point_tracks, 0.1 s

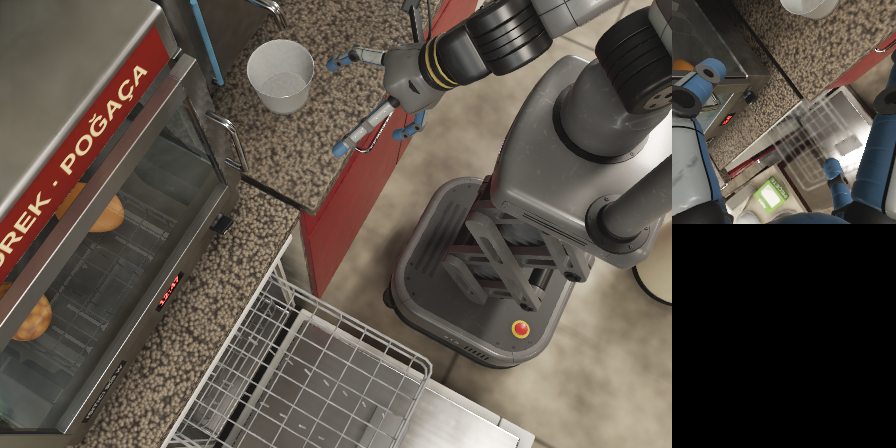R 42 -161 787, -57 13 81, 68 63 37, 113, tips 0 -63 124, 96 0 109, 0 63 123, -96 0 109. Camera 1862, 0 -33 -95
0: (431.7, 67.6, 0.689)
1: (332.4, 61.4, 0.763)
2: (400.2, 134.1, 0.812)
3: (0.000, -0.063, 0.124)
4: (0.096, 0.000, 0.109)
5: (0.000, 0.063, 0.123)
6: (-0.096, 0.000, 0.109)

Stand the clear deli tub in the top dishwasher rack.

0: (424.5, 57.2, 0.713)
1: (338.5, 50.7, 0.800)
2: (391.2, 136.8, 0.822)
3: (0.000, -0.063, 0.123)
4: (0.097, 0.000, 0.109)
6: (-0.097, 0.000, 0.109)
